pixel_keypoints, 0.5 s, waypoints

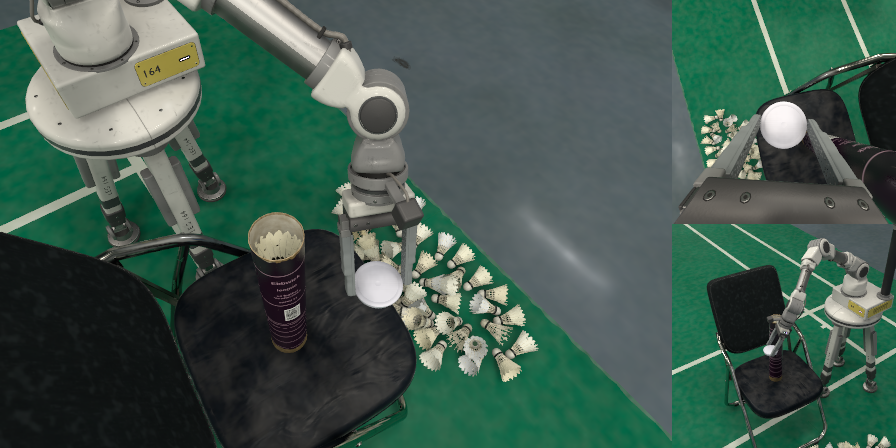R 58 76 614, 6 84 54, -97 17 -16, 68. Camera 1280, 5 -53 -85

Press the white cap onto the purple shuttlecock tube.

R513352328551488352482506350
